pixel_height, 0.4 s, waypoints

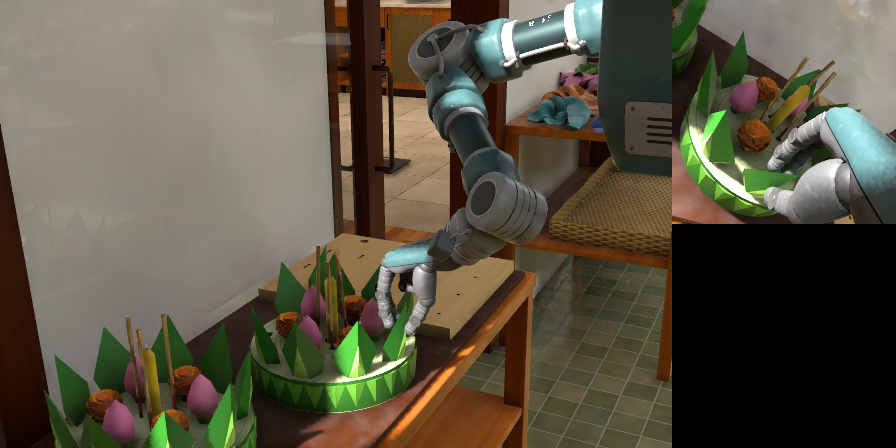R 67 489 982, -16 98 8, -75 -17 64, 13, tips 15 32 125, 24 59 126, 7 61 125, -10 41 61, -21 40 55. Base. Camera 601, -1 34 94, 100 4 0

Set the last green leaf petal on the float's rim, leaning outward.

R395247209499516498515t500493499i500509499m500507500r500500505l500499505 B500500500
